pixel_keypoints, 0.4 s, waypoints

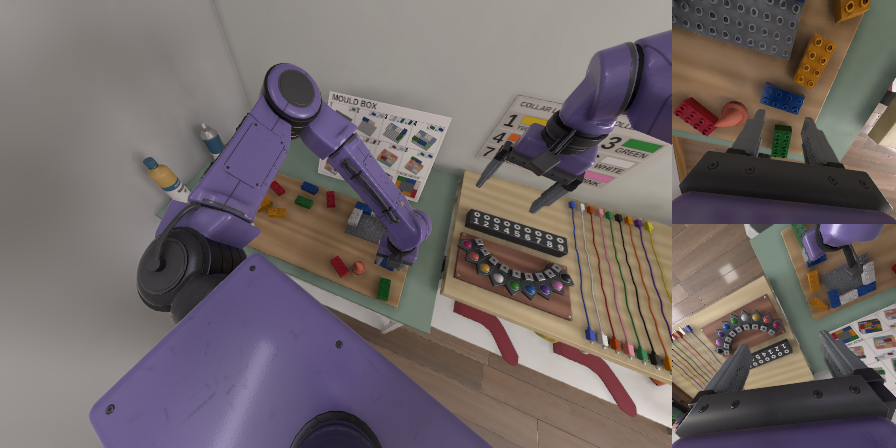R 344 -64 445, 0 51 86, -79 -53 31, 94. L 159 115 666, 0 51 86, 95 27 -16, 52. Base. Head 38 59. Camera 704, 0 -51 -86

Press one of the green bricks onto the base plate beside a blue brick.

R723376500702472500643431500 L559571457561596464536586463 B500500500
